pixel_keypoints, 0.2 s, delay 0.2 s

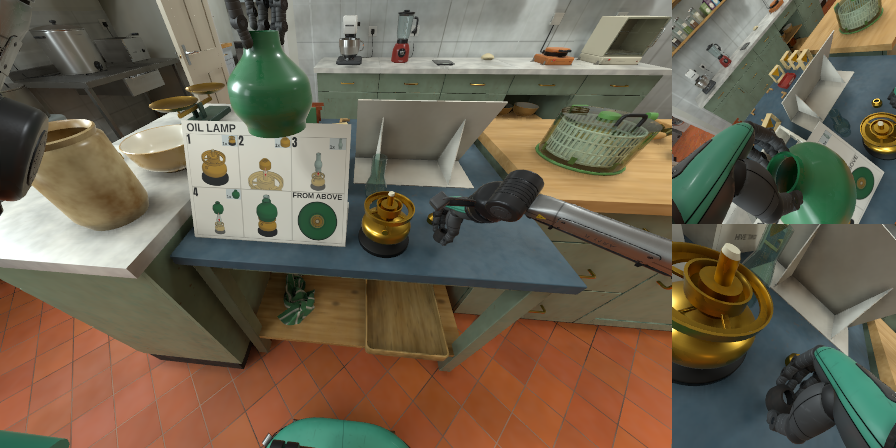R 262 24 557, 0 72 69, 1 -69 72, 31, tips 16 23 124, 21 68 125, 4 70 126, -12 63 122, -28 65 109. L -112 -284 337, 2 72 69, -53 60 -60, 47, tips 16 -18 124, 21 -79 126, 4 -81 126, -13 -72 122, -27 -75 109. Base. Head 5 37. Camera 460, -1 -72 -69

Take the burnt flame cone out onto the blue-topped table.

R620464521604527529599512509t500514497i499493498m500494498l500500500 L397085495412218511436213484t503460486i499525495m501517496r501502500l500500500
